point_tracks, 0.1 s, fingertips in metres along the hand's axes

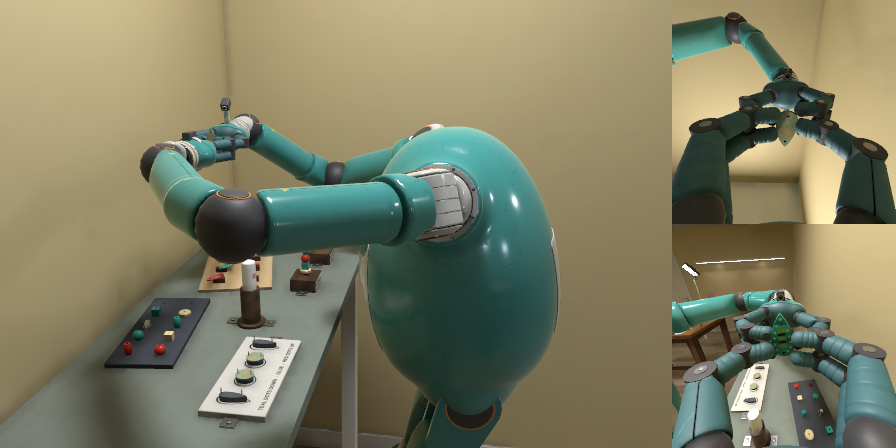R -253 -157 1254, -16 29 -94, -99 -4 16, 16, tips 0 -18 130, 12 15 130, -12 14 131. L -248 -158 1255, 17 -27 95, -99 -5 16, 15, tips 0 20 130, 12 -11 131, -12 -13 131. Base. Camera 577, -1 -95 -30
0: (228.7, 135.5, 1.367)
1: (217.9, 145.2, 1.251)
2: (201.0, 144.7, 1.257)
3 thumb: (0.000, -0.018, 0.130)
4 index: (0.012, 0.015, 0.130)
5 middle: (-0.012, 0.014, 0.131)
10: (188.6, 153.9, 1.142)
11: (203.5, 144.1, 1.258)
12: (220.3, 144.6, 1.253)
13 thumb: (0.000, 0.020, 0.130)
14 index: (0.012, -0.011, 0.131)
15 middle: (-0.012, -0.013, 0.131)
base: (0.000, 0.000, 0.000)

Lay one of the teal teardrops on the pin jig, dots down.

0: (228.8, 135.7, 1.366)
1: (217.2, 145.3, 1.251)
2: (201.8, 144.9, 1.256)
3 thumb: (0.000, -0.017, 0.129)
4 index: (0.012, 0.013, 0.130)
5 middle: (-0.012, 0.013, 0.131)
10: (188.6, 153.9, 1.142)
11: (207.1, 144.2, 1.257)
12: (216.7, 144.5, 1.254)
13 thumb: (0.000, 0.018, 0.128)
14 index: (0.012, -0.008, 0.129)
15 middle: (-0.012, -0.011, 0.130)
